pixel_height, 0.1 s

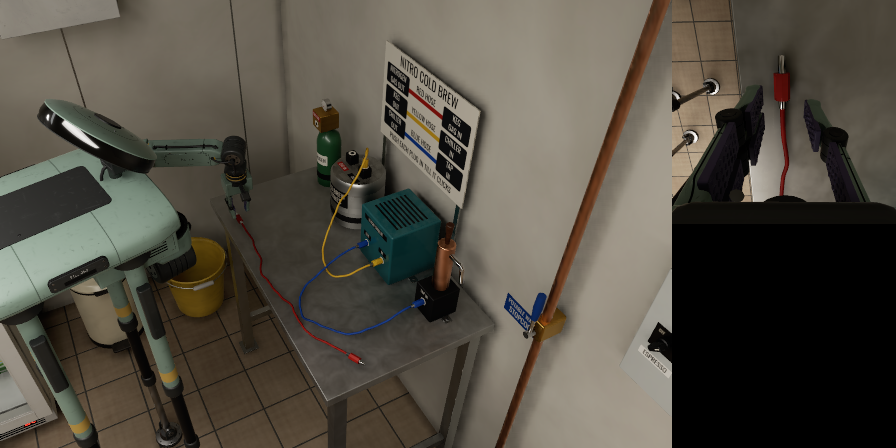R -302 1260 1480, -5 99 15, 90 -2 44, 36. Base. Camera 1328, 0 67 74, 100 0 0

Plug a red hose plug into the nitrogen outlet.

R238208062501501502500 B500500500
